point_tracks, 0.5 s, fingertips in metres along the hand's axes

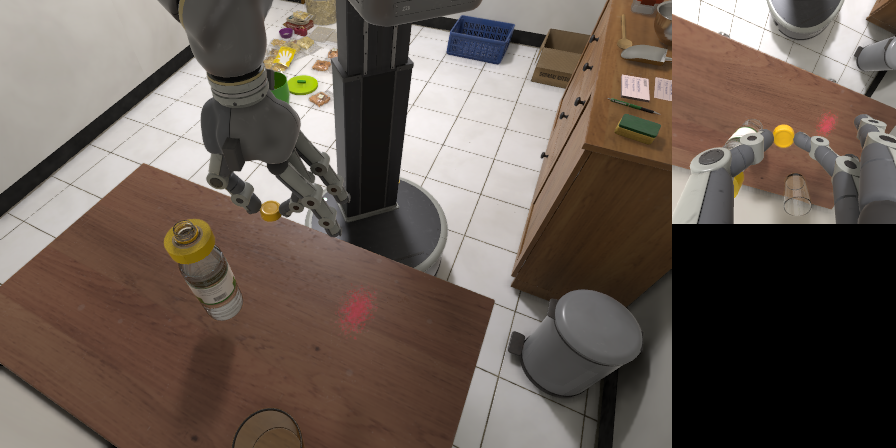R -94 -30 558, 4 63 77, 99 10 -13, 26, tips 0 -26 175, 30 100 175, 0 23 178, -30 97 175. Camera 1552, -4 -62 -78
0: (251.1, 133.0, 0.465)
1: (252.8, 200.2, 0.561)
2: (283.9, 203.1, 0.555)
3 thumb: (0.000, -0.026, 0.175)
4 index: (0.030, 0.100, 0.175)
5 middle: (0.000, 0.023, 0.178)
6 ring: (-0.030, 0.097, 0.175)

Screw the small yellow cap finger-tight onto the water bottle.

0: (158.7, 105.5, 0.385)
1: (185.0, 189.5, 0.481)
2: (209.4, 190.9, 0.477)
3 thumb: (0.000, -0.015, 0.172)
4 index: (0.030, 0.099, 0.175)
5 middle: (0.000, 0.006, 0.172)
6 ring: (-0.030, 0.095, 0.176)
